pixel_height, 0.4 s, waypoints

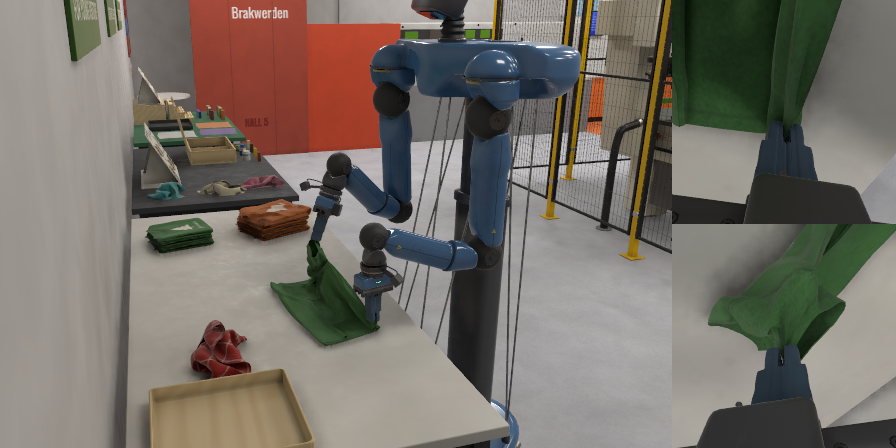R -60 623 1784, -30 94 -18, -24 -25 -94, 3. L 97 757 1520, 1 100 0, 87 -1 50, 4. Base. Camera 800, 0 31 95, 100 0 0

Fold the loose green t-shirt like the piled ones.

R313237172509473504503 L371315043500500500497 B500500500
